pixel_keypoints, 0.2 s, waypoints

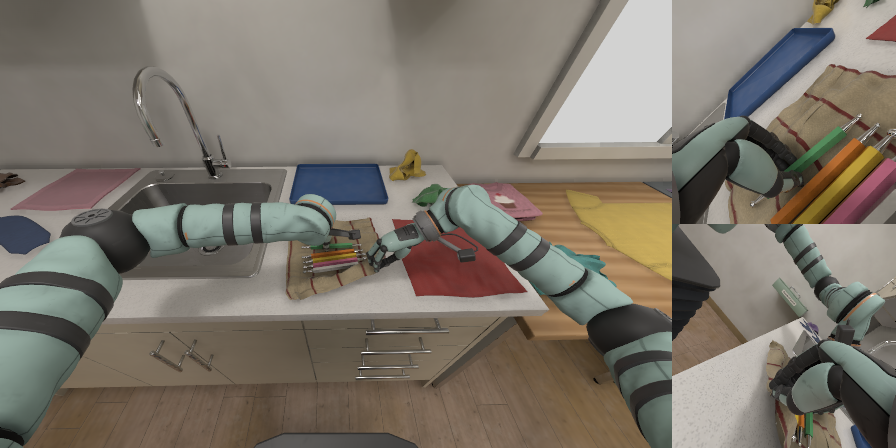R 95 92 490, -30 73 61, -94 -12 -32, 0, tips 12 40 101, 19 46 105, 4 46 105. L -25 53 587, 9 72 69, 10 68 -73, 9, tips 13 -28 105, 17 -49 105, 3 -50 106. Base. Head 0 35. Camera 1363, 0 -73 -68

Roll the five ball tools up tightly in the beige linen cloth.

R569502500t504522487i498481490m500491495 L483474494490531501489523490t501492498i500506498m500503499 B500500500
